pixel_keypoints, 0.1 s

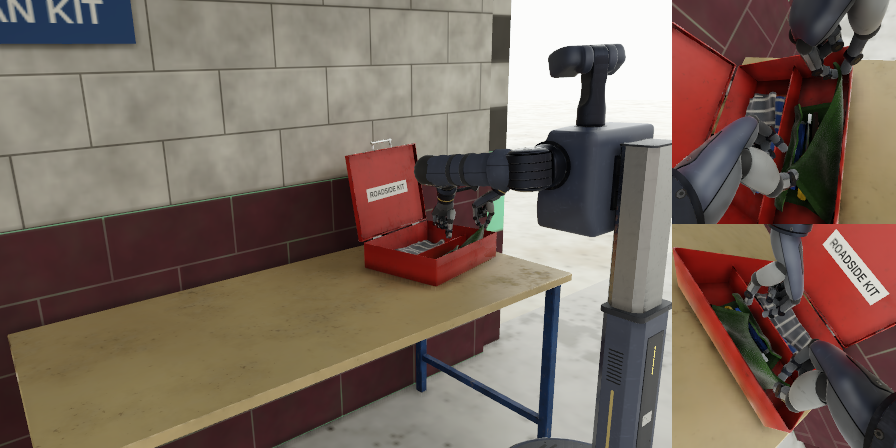R 562 5 2064, 9 97 24, -94 1 33, 0, tips 17 40 123, 17 56 124, 7 45 63, -10 43 56, -22 42 51. L 417 39 2010, 4 100 0, -3 0 -100, 17, tips 15 -24 124, 15 -69 125, 7 -44 75, -10 -40 66, -22 -39 60. Base. Camera 697, -4 -97 -25

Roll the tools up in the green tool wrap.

R644454500t500513495i501488495m500500500r500500500l500500500 L612467506613515507613515502t500500500i500500500m500500500r500500500l500500500 B500500500
